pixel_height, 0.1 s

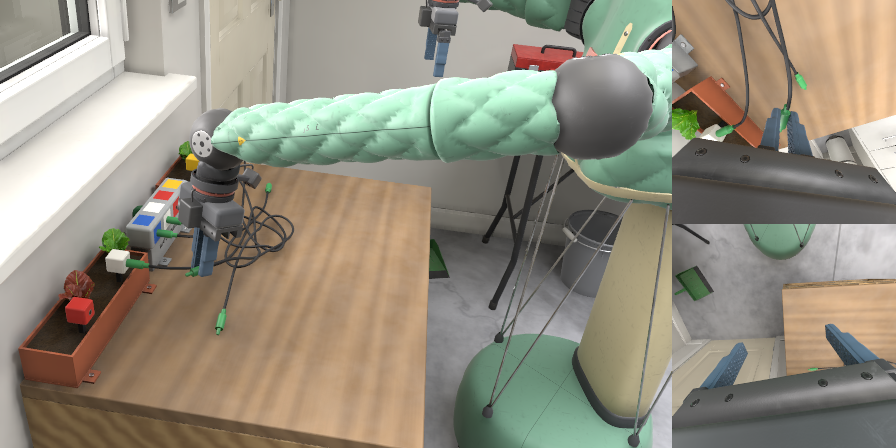R 245 408 1396, 0 100 0, 4 0 -100, 110. L -163 595 847, -13 98 -11, 65 0 -76, 12. Camera 710, 4 51 86, 100 -8 0

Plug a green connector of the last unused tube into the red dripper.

R433061302500500500500 L182263145500536500488
